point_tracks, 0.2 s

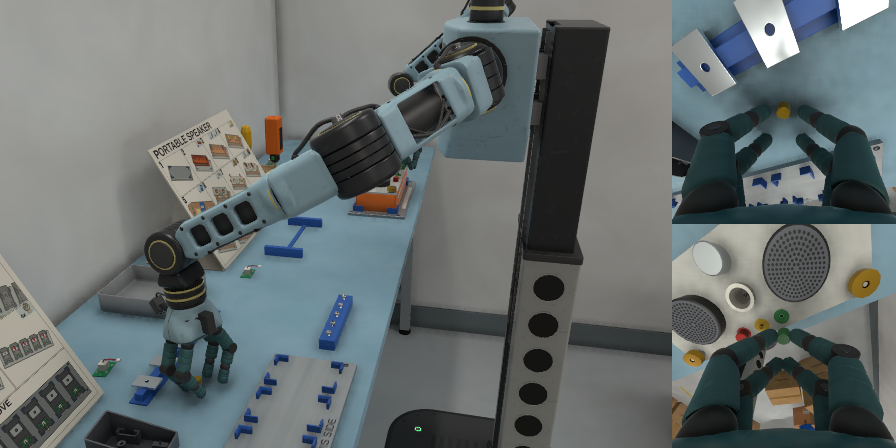R 202 -171 1689, 12 95 30, 61 -31 73, 11, tips 18 -14 131, 19 13 130, -19 5 131, -19 -8 131. L -207 242 927, 11 95 30, 62 -30 73, 26, tips 18 21 131, 19 -21 131, -19 -21 131, -19 22 131. Base. Camera 597, -1 -92 -39
0: (402.6, 120.7, 1.653)
1: (403.1, 164.1, 1.678)
2: (408.8, 161.6, 1.701)
3: (0.018, -0.014, 0.131)
4: (0.019, 0.013, 0.130)
5: (-0.019, 0.005, 0.131)
6: (-0.019, -0.008, 0.131)
10: (188.0, 308.6, 0.892)
11: (213.8, 371.0, 0.944)
12: (190.7, 385.7, 0.911)
13: (0.018, 0.021, 0.131)
14: (0.019, -0.021, 0.131)
15: (-0.019, -0.021, 0.131)
16: (-0.019, 0.022, 0.131)
base: (0.000, 0.000, 0.000)

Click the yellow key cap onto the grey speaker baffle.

0: (398.2, 122.7, 1.660)
1: (399.9, 165.5, 1.689)
2: (403.7, 163.9, 1.703)
3: (0.018, -0.011, 0.130)
4: (0.019, 0.010, 0.129)
5: (-0.019, -0.002, 0.128)
6: (-0.019, -0.002, 0.129)
10: (188.2, 308.5, 0.892)
11: (212.0, 372.4, 0.941)
12: (193.4, 384.2, 0.914)
13: (0.018, 0.017, 0.131)
14: (0.019, -0.017, 0.131)
15: (-0.019, -0.017, 0.131)
16: (-0.019, 0.017, 0.131)
